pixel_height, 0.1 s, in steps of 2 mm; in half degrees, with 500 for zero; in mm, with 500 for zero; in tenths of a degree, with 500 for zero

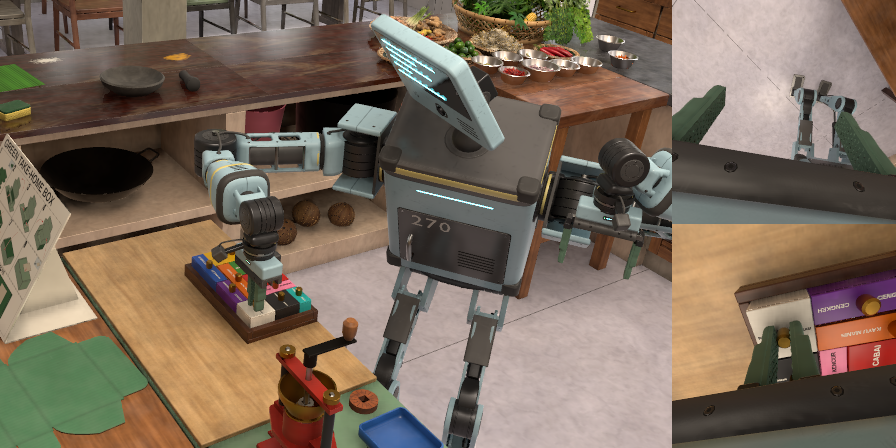R -74 997 1449, 0 100 1, -58 -1 81, 13. L 560 772 1336, -1 100 -1, -94 0 33, 110. Base. Camera 1875, 5 48 88, 100 -9 0

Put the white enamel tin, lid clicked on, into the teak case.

R255301439500500500517 B500500500
